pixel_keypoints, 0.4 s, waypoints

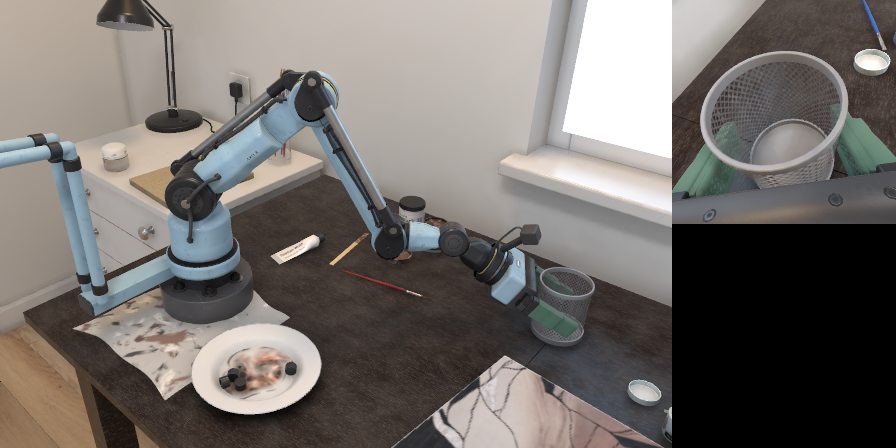R 366 137 978, 85 53 5, -24 47 -85, 82. Camera 641, 0 -87 -49

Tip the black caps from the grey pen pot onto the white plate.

R664567500723596505728659495
